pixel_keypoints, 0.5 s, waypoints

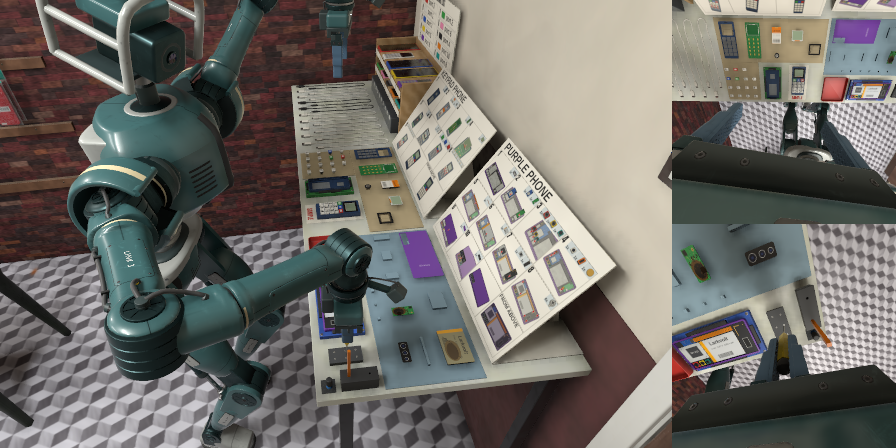R 21 202 809, 1 76 65, 2 65 -76, 13. L 11 -384 1025, 2 76 65, -11 65 -75, 110. Base. Camera 776, -2 -76 -65

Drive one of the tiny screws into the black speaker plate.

R509600507509656501510669513 L503177500 B500500500
